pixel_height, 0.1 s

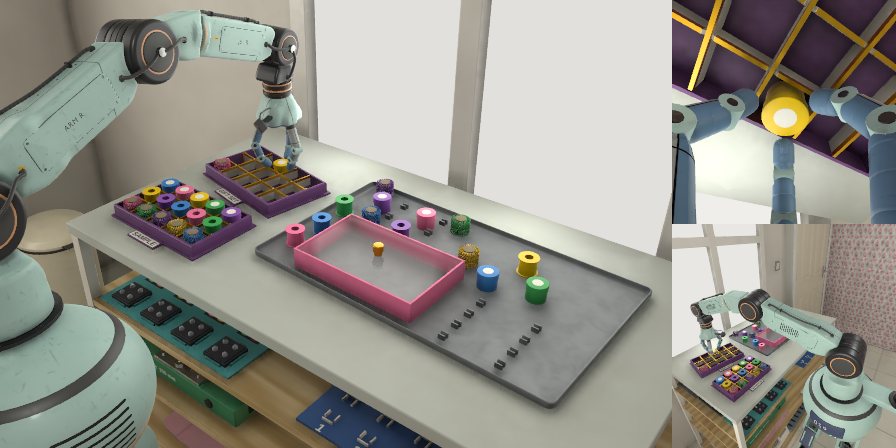R -127 693 1422, 0 100 0, -64 0 77, 43, tips 0 -30 147, 26 15 147, -26 15 147. Base. Camera 737, -1 52 86, 100 2 0

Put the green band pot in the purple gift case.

R281154056500500500499i500500500m500500500
